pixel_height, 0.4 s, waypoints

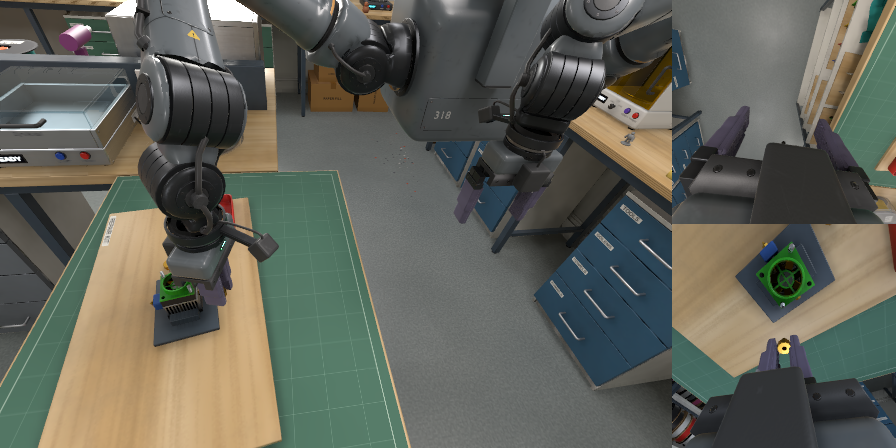R -148 421 272, 0 100 -1, 10 1 100, 19. L 286 339 395, 0 100 0, -99 0 -15, 94. Base. Camera 520, 5 70 71, 100 -7 0

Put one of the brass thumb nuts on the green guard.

R187272127501491500481 B500500500
